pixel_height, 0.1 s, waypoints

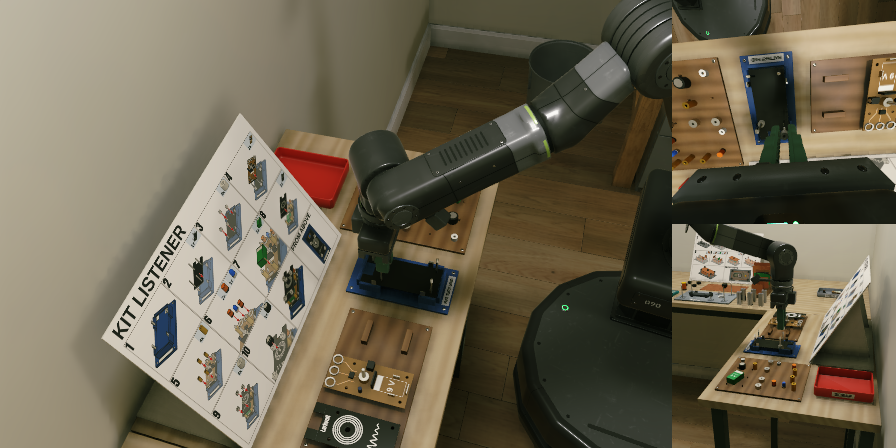R 9 917 657, 0 100 0, -31 0 -95, 11. Camera 995, -6 78 63, 100 8 0

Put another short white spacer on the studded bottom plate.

R384263069501500500489
